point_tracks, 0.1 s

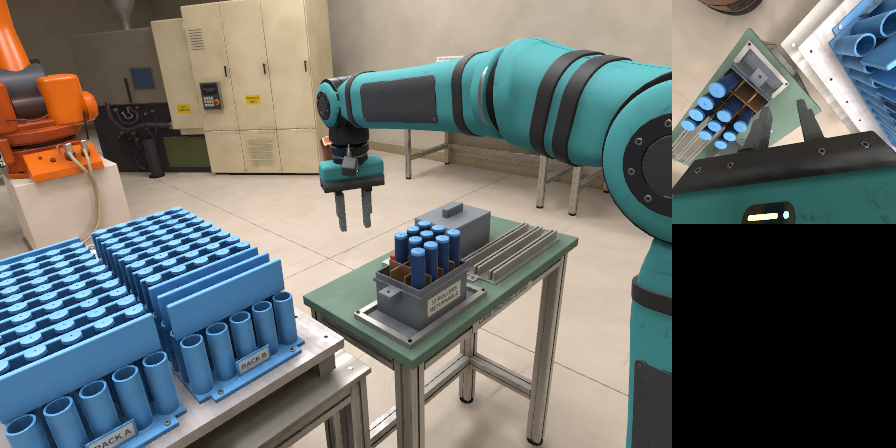R 36 -3 863, 8 92 39, -98 15 -15, 36. Camera 536, -8 -92 -38
0: (349.4, 159.8, 0.816)
1: (368.0, 219.0, 0.867)
2: (339.6, 223.5, 0.859)

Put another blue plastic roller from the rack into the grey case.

0: (313.9, 163.3, 0.827)
1: (333.5, 221.2, 0.881)
2: (306.0, 226.9, 0.865)
